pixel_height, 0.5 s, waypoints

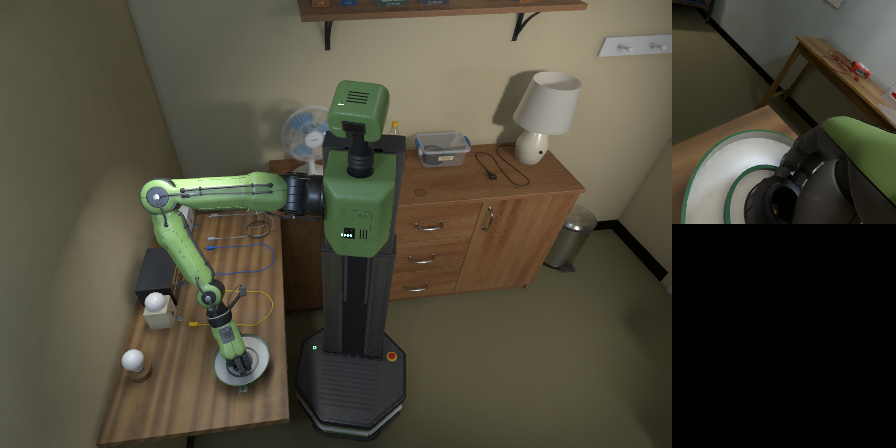R -274 1064 570, 2 100 0, 45 -1 -89, 51, tips 13 14 124, 24 79 125, 6 79 125, -10 40 61. Base. Camera 1120, 0 68 73, 100 0 0

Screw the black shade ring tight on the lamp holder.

R240357062501542496506t501496500i500504500m500503500r500500501 B500500500
